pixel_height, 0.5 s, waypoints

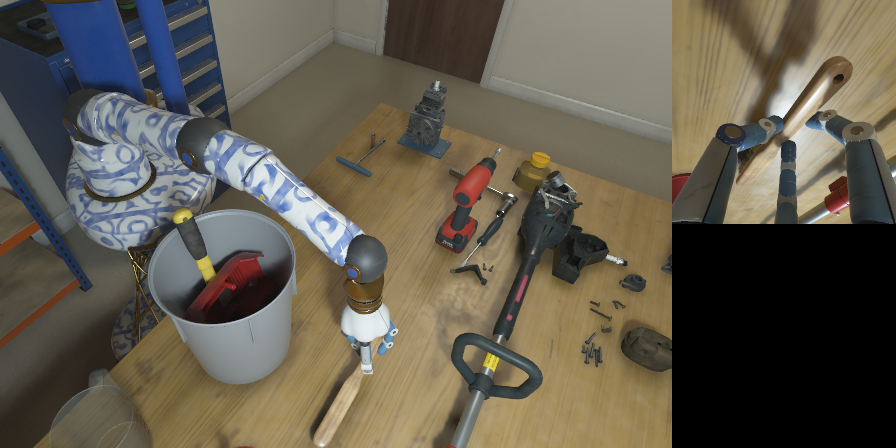R 80 785 385, 9 99 -14, 82 -15 -55, 29, tips 0 -9 147, 22 20 147, -21 19 148. Camera 850, 2 74 68, 100 -3 0

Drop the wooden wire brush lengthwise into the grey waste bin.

R358301249525510477485t500528480i489477492m504480496
